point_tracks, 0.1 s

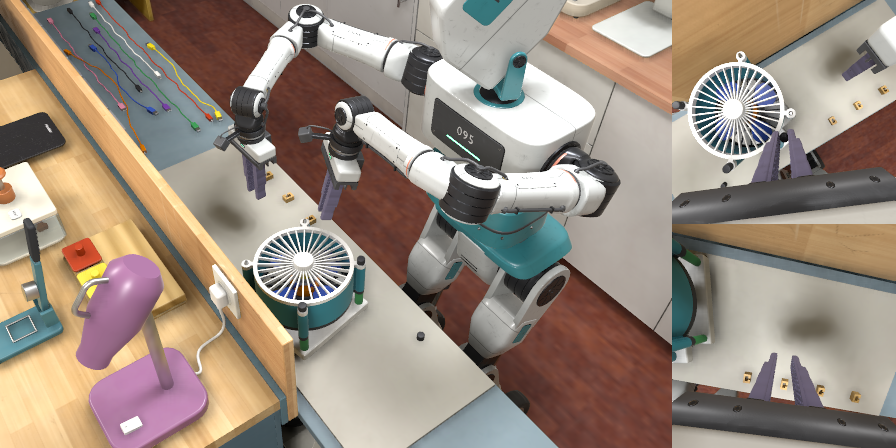R -194 -84 1677, -1 69 72, -62 -57 54, 26. L -22 -29 1499, -22 71 67, -23 -71 67, 15. Base. Camera 1272, 1 -69 -72
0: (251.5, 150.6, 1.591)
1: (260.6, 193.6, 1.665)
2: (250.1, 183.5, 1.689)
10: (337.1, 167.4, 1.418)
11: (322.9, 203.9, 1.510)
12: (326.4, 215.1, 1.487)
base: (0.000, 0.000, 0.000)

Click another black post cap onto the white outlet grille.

10: (321.7, 163.6, 1.419)
11: (308.1, 201.7, 1.508)
12: (308.9, 208.1, 1.494)
